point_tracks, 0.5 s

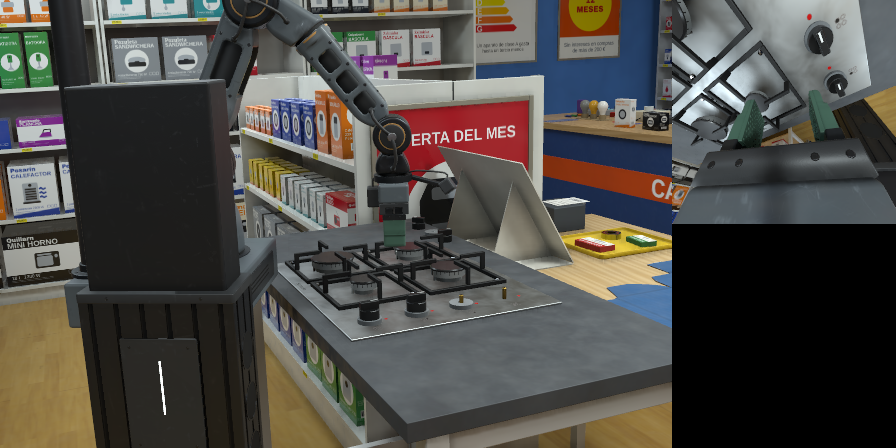R 109 21 1383, 4 97 23, -6 23 -97, 57. Base. Camera 470, -5 -97 -22
0: (391.8, 170.6, 1.356)
1: (393.0, 229.4, 1.420)
2: (393.7, 239.6, 1.346)
base: (0.000, 0.000, 0.000)

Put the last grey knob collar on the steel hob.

0: (391.9, 170.5, 1.359)
1: (393.1, 229.3, 1.423)
2: (393.8, 239.3, 1.348)
base: (0.106, 0.005, 0.102)
